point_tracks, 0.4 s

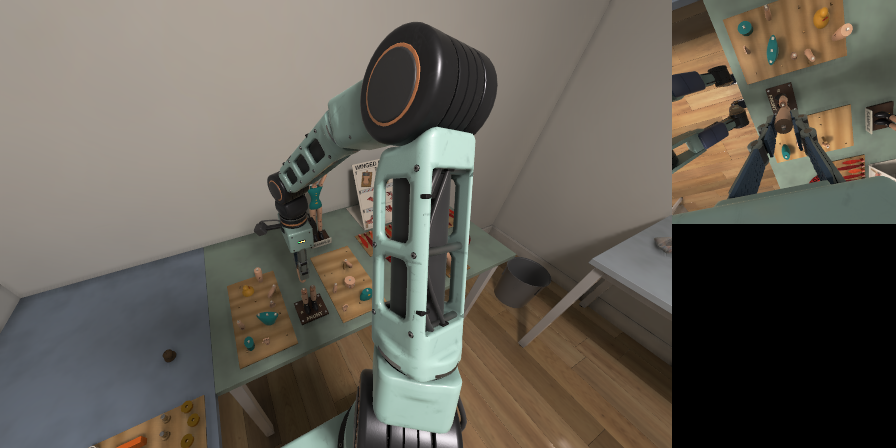R -98 128 711, 1 76 65, -42 -59 69, 26. Base. Camera 767, 0 -77 -64
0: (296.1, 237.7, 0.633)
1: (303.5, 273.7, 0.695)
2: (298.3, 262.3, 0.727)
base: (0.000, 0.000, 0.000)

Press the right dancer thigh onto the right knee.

0: (297.6, 248.6, 0.658)
1: (302.9, 279.2, 0.729)
2: (300.7, 274.2, 0.743)
